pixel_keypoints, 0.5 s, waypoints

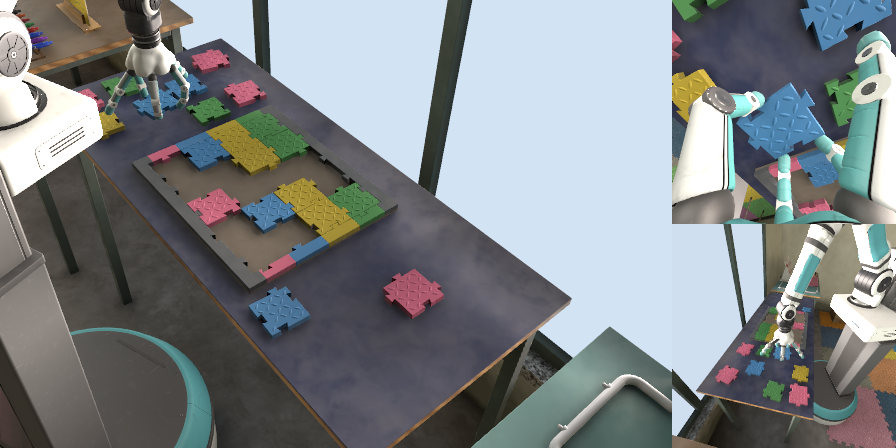R -411 -283 1517, -4 71 70, 75 48 -45, 84, tips 0 -50 147, 106 -34 135, 30 41 147, -29 41 147, -105 -35 136. Base. Camera 938, 3 -71 -70

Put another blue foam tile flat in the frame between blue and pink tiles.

R355289444341358432381362462t500503499i499500500m498498499r501497499l500500500 B500500500
